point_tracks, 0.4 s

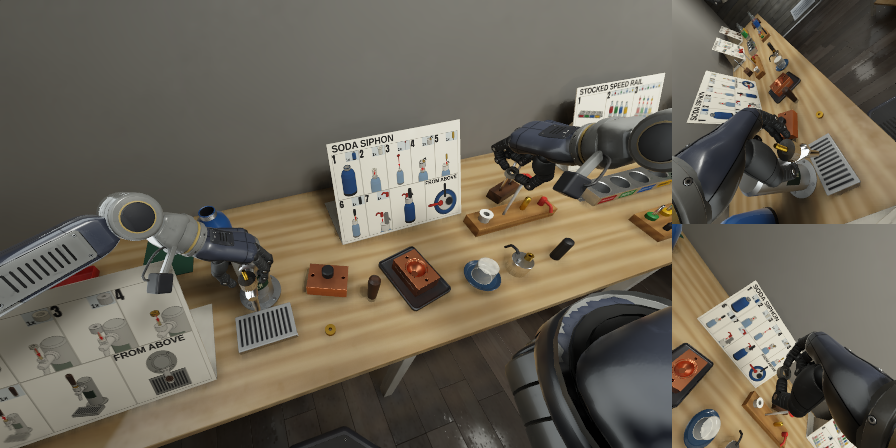R 321 -92 545, 11 38 92, -54 -75 38, 9, tips 17 29 106, 18 62 108, 6 45 64, -10 42 58, -22 41 52. L -177 108 585, 0 66 75, -95 24 -21, 41, tips 15 -19 124, 24 -75 126, 6 -75 125, -10 -41 66, -22 -39 59. Base. Head -17 49. Camera 726, 0 -66 -75
0: (543.9, 129.5, 0.435)
1: (515.1, 178.6, 0.539)
2: (503.2, 167.9, 0.550)
3: (0.017, 0.029, 0.106)
4: (0.018, 0.062, 0.108)
5: (0.006, 0.045, 0.064)
6: (-0.010, 0.042, 0.058)
7: (-0.022, 0.041, 0.052)
10: (229.4, 240.2, 0.495)
11: (229.8, 281.9, 0.578)
12: (261.0, 273.3, 0.592)
13: (0.015, -0.019, 0.124)
14: (0.024, -0.075, 0.126)
15: (0.006, -0.075, 0.125)
16: (-0.010, -0.041, 0.066)
17: (-0.022, -0.039, 0.059)
base: (0.000, 0.000, 0.000)
head: (-0.302, 0.849)

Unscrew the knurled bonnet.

0: (543.8, 129.4, 0.435)
1: (514.3, 177.8, 0.541)
2: (503.9, 168.4, 0.550)
3: (0.017, 0.031, 0.105)
4: (0.019, 0.057, 0.106)
7: (-0.021, 0.041, 0.052)
10: (229.5, 240.2, 0.496)
11: (236.1, 272.6, 0.594)
12: (255.7, 282.7, 0.578)
13: (0.015, -0.029, 0.124)
14: (0.024, -0.069, 0.126)
15: (0.006, -0.070, 0.125)
16: (-0.010, -0.040, 0.065)
17: (-0.021, -0.039, 0.059)
head: (-0.299, 0.848)
